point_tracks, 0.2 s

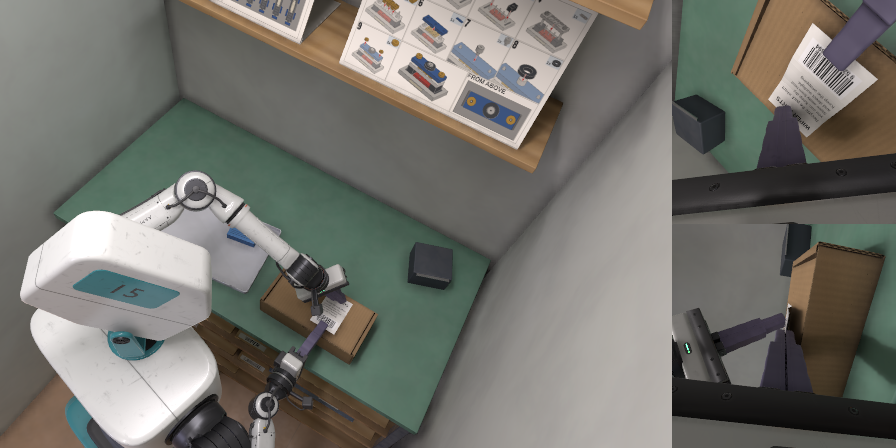R -38 277 1336, 52 -60 60, -20 60 77, 0. L 14 207 1390, 36 39 85, -89 40 20, 0. Base. Camera 2179, 14 -54 -83
0: (295.5, 360.7, 1.263)
1: (321.5, 324.5, 1.328)
2: (320.2, 327.9, 1.343)
10: (323.7, 285.1, 1.288)
11: (336.9, 298.5, 1.392)
12: (343.3, 295.8, 1.388)
base: (0.000, 0.000, 0.000)

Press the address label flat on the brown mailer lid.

0: (295.5, 360.8, 1.263)
1: (321.5, 324.6, 1.328)
2: (320.2, 327.9, 1.343)
10: (323.7, 285.2, 1.289)
11: (336.7, 298.6, 1.393)
12: (343.3, 295.9, 1.389)
